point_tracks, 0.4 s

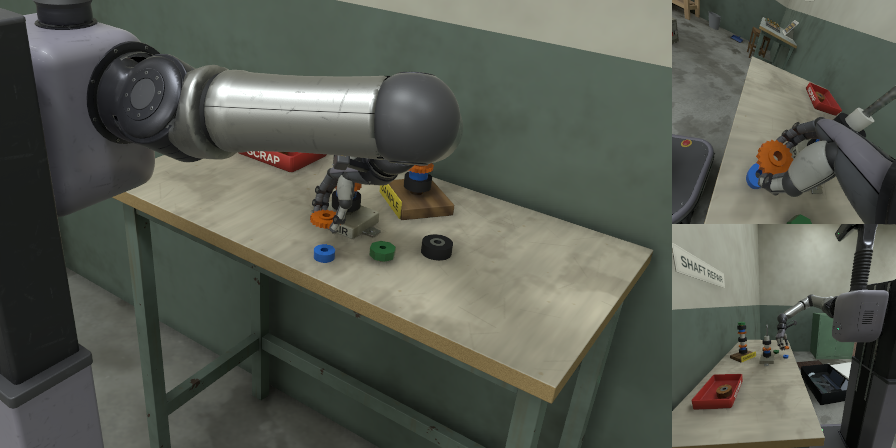R -13 -11 1106, -36 87 34, -38 -46 80, 43, tips 13 11 105, 20 67 106, 5 66 105, -8 34 52. Base. Camera 1396, 4 -87 -48
0: (355.0, 145.8, 1.065)
1: (334.6, 225.4, 1.081)
2: (319.5, 207.0, 1.131)
3: (0.013, 0.011, 0.105)
4: (0.020, 0.067, 0.106)
5: (0.005, 0.066, 0.105)
6: (-0.008, 0.034, 0.052)
base: (0.000, 0.000, 0.000)

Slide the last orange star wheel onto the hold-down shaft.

0: (365.8, 68.0, 1.046)
1: (342.8, 148.2, 1.067)
2: (330.8, 136.7, 1.105)
3: (0.014, 0.023, 0.103)
4: (0.019, 0.059, 0.105)
5: (0.005, 0.060, 0.104)
6: (-0.008, 0.034, 0.050)
